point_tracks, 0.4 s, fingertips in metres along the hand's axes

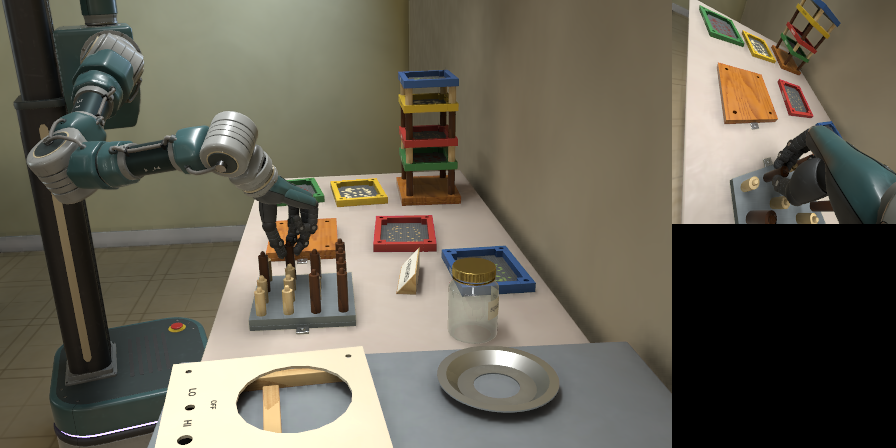R -78 39 1088, 5 94 33, 70 -27 66, 7, tips 15 35 124, 23 56 125, 6 58 125, -10 40 65, -22 39 58. Base. Camera 469, -4 -94 -33
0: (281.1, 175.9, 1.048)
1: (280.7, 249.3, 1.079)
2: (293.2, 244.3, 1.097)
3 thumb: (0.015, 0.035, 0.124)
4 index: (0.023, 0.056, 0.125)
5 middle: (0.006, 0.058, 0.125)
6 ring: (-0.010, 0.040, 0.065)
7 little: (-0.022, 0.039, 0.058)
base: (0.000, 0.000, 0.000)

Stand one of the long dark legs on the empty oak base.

0: (286.2, 155.4, 1.073)
1: (287.3, 227.1, 1.106)
2: (296.2, 223.8, 1.119)
3 thumb: (0.016, 0.051, 0.118)
4 index: (0.022, 0.047, 0.122)
5 middle: (0.005, 0.050, 0.121)
6 ring: (-0.010, 0.040, 0.061)
7 little: (-0.021, 0.040, 0.055)
